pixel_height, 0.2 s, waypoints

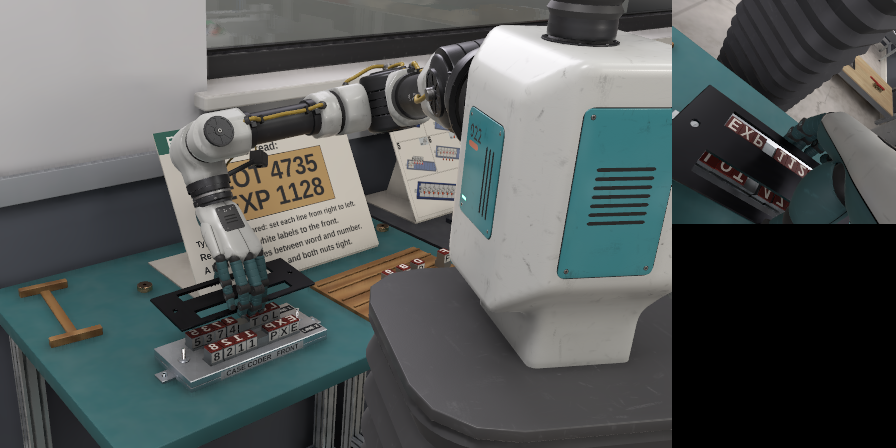R -124 544 1032, -7 99 8, 65 10 -75, 86, tips 14 -4 125, 21 97 125, 5 98 125, -12 98 122, -28 93 108. Base. Camera 637, 2 38 92, 100 -5 0

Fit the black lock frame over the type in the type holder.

R237288095500500500485t501535500i500480501m500489500r500494500l500500500 B500500500
